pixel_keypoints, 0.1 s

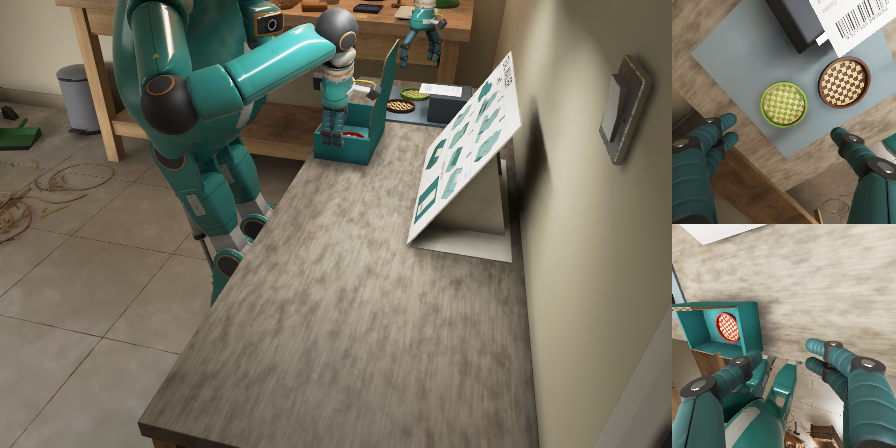R 5 -197 1059, 2 54 84, -24 82 -53, 47, tips 0 -33 145, 12 31 146, -12 32 147. L 248 -494 1544, -3 82 57, -80 32 -50, 103, tips 0 61 145, 12 -59 147, -12 -60 147. Base. Camera 1383, 2 -82 -57

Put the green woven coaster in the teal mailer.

R501289500505337501497376498t500500500i500500500m500500500 L585202507564269506595258508t500500500i500500500m500500500
